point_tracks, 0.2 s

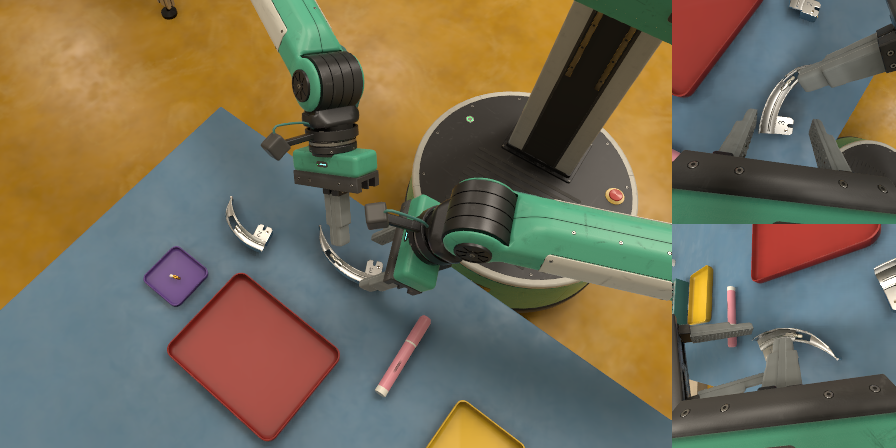R 5 16 830, 7 94 32, -76 -15 63, 0. L 54 50 820, -48 26 84, 26 -87 42, 60. Camera 1610, 0 -44 -90
0: (332.3, 149.3, 0.791)
1: (344.5, 235.9, 0.824)
2: (333.4, 233.5, 0.836)
10: (428.6, 239.0, 0.720)
11: (381.5, 234.0, 0.837)
12: (368.1, 286.8, 0.803)

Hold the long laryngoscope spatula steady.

0: (332.5, 149.2, 0.791)
1: (344.7, 235.8, 0.824)
2: (333.6, 233.4, 0.836)
10: (427.5, 238.2, 0.722)
11: (379.1, 233.8, 0.839)
12: (367.0, 286.7, 0.805)
